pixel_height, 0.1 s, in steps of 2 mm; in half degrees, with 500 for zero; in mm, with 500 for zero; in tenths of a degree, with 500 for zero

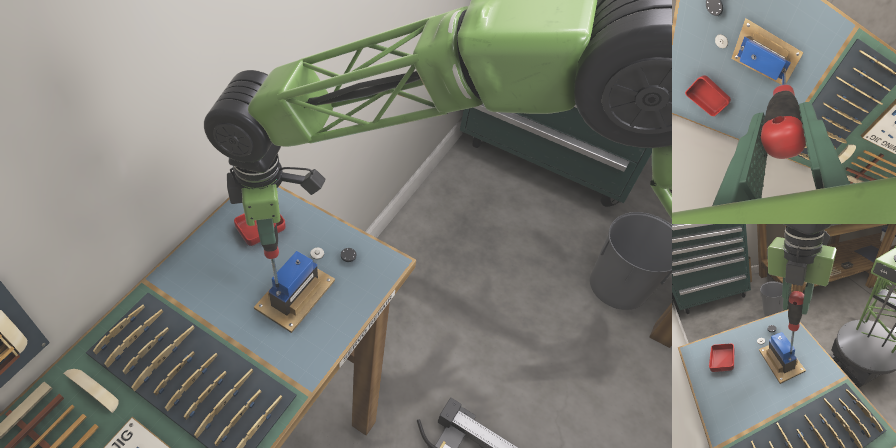R -114 779 594, 1 100 0, 14 0 -99, 31. Base. Camera 1886, -1 79 62, 100 1 0

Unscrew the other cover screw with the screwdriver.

R267232551501526500469 B500500500
